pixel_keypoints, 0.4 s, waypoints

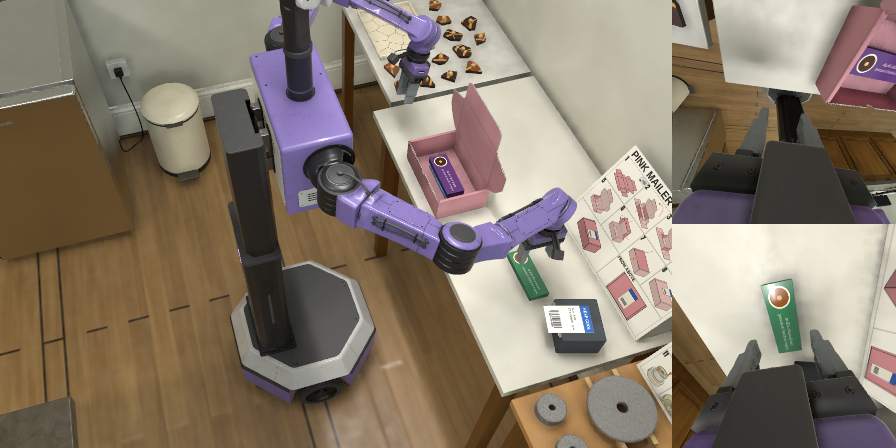R 527 81 1802, 0 58 81, 96 -22 16, 72. L 211 -391 2070, -19 74 64, 33 67 -67, 43. Base. Camera 1626, -1 -58 -82

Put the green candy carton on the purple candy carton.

R700535542675577540706565539 L578254500 B500500500
